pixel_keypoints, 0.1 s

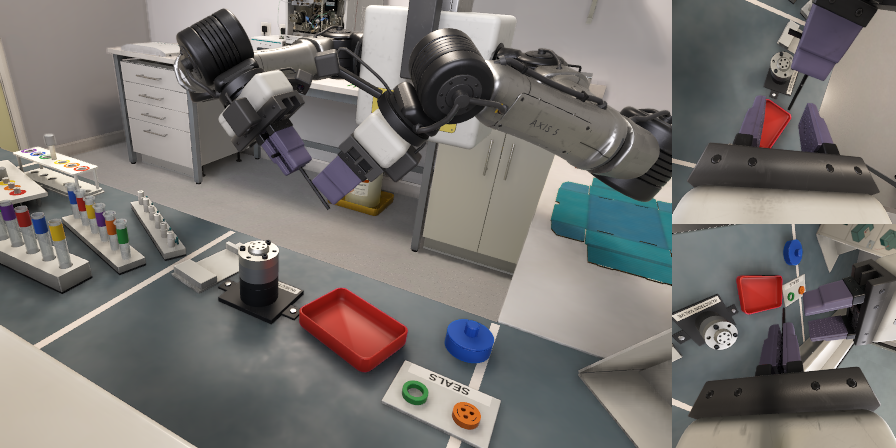R -54 -82 576, 57 82 4, 67 -44 -61, 3. L 2 -55 545, -66 55 51, 32 -41 85, 43. Base. Camera 414, 6 -89 -46

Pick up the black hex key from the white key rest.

R405288500453409497462398502 L580326492515420502503462449 B500500500
